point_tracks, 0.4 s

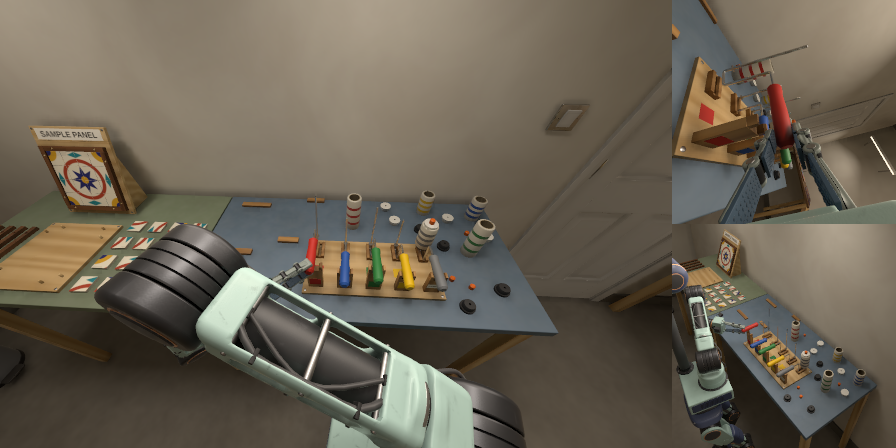R -86 124 600, 77 -44 46, 4 -69 -72, 27. Base. Camera 675, 0 -70 -72
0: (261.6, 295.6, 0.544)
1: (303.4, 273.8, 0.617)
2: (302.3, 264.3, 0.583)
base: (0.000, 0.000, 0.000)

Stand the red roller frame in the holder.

0: (265.2, 296.1, 0.554)
1: (306.1, 273.1, 0.620)
2: (304.9, 265.9, 0.594)
